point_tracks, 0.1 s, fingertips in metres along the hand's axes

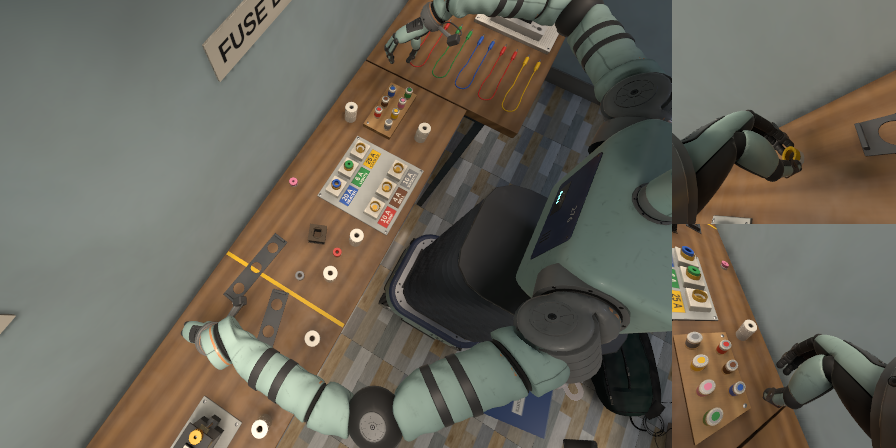R 177 -454 888, -2 30 95, -100 -4 -1, 31, tips 13 17 105, 18 61 105, 3 61 106. L -299 247 758, -3 30 95, 100 8 0, 16, tips 12 -24 105, 18 -53 106, 3 -53 105. Base. Camera 860, 2 -30 -95
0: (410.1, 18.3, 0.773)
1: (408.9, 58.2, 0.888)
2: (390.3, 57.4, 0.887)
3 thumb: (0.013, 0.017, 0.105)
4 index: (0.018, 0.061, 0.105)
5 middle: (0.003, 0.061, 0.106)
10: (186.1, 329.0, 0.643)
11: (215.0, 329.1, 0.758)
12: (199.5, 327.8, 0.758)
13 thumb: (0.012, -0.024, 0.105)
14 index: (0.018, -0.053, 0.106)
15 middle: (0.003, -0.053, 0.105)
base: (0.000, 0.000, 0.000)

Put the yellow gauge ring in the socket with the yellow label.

0: (410.3, 18.3, 0.773)
1: (409.0, 58.2, 0.888)
2: (390.4, 57.4, 0.887)
10: (193.4, 312.7, 0.625)
11: (218.5, 315.8, 0.739)
12: (209.4, 314.6, 0.739)
13 thumb: (0.014, -0.038, 0.100)
14 index: (0.017, -0.042, 0.102)
15 middle: (0.003, -0.049, 0.103)
